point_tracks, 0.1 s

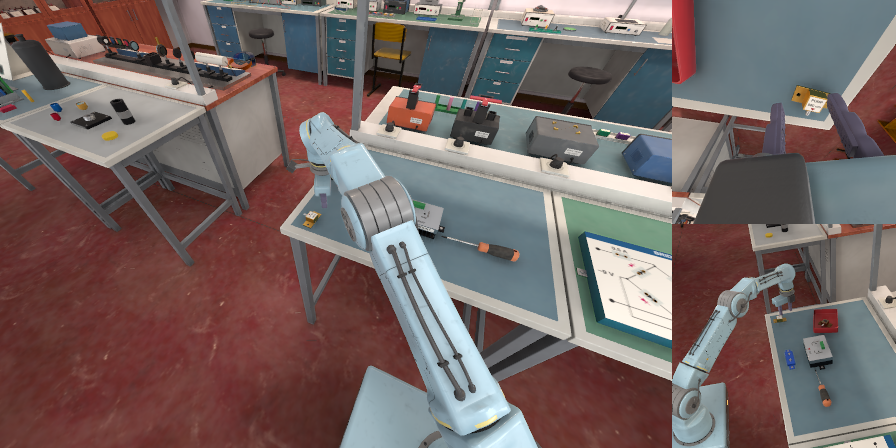R -34 -94 783, 3 67 75, 0 75 -67, 44. Camera 599, 0 -67 -75
0: (320.8, 158.3, 0.693)
1: (324.0, 185.2, 0.804)
2: (323.5, 199.1, 0.761)

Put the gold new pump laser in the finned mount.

0: (314.7, 161.5, 0.684)
1: (320.8, 188.8, 0.793)
2: (313.4, 202.3, 0.753)
